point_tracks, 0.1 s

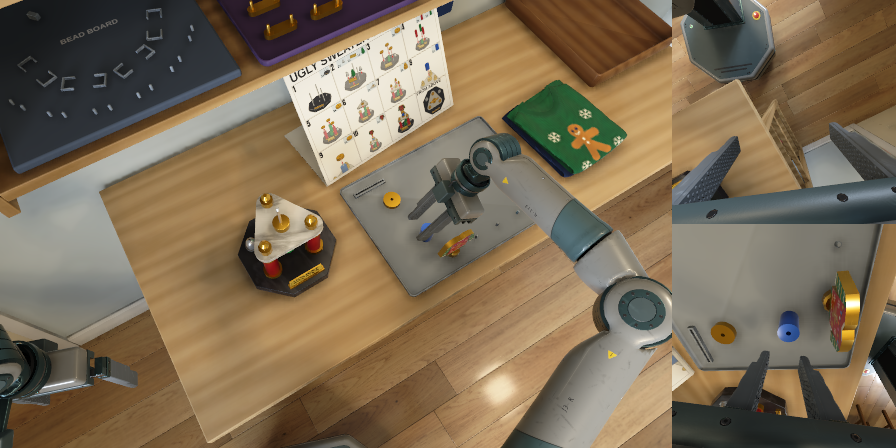R 185 4 1072, -40 50 77, 30 87 -40, 42. L -399 263 778, 1 42 91, -98 18 -7, 128. Base. Camera 1054, -1 -42 -91
0: (449.6, 195.4, 0.979)
1: (413.2, 212.7, 1.084)
2: (423.5, 236.9, 1.059)
10: (45.5, 376.7, 0.669)
11: (39.4, 396.3, 0.772)
12: (133.2, 377.4, 0.783)
base: (0.000, 0.000, 0.000)

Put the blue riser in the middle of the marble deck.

0: (464.2, 196.5, 0.988)
1: (425.7, 211.5, 1.094)
2: (433.7, 236.1, 1.068)
10: (45.7, 376.7, 0.669)
11: (39.6, 396.3, 0.772)
12: (133.3, 377.4, 0.783)
